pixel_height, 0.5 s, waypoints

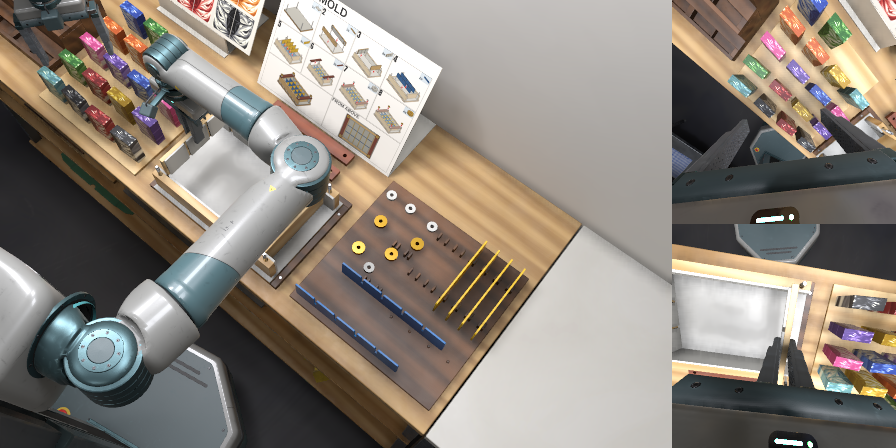R -305 1239 771, 0 100 0, -77 0 64, 13. L -558 1156 924, 0 100 -1, 98 0 21, 128. Camera 1379, 0 91 41, 100 0 0

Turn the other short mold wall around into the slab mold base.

R195137125500500500487 L076052222500500500500
